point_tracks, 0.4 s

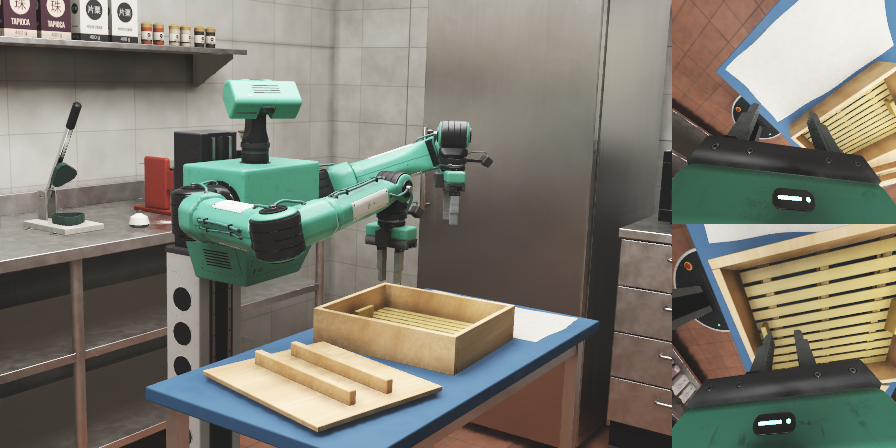R 124 121 1959, -2 98 17, 82 11 -56, 30. L 288 -17 2145, -2 99 17, 6 17 -98, 72. Base. Camera 578, 2 -99 -17
0: (390.4, 224.4, 1.939)
1: (379.5, 274.0, 1.973)
2: (398.1, 277.2, 1.946)
10: (451.3, 169.1, 2.125)
11: (452.8, 219.4, 2.100)
12: (445.6, 213.5, 2.190)
base: (0.000, 0.000, 0.000)

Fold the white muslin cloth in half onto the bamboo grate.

0: (426.3, 224.1, 1.975)
1: (413.9, 272.6, 2.012)
2: (435.0, 276.3, 1.978)
10: (473.4, 189.1, 2.152)
11: (479.1, 238.6, 2.136)
12: (463.5, 232.8, 2.209)
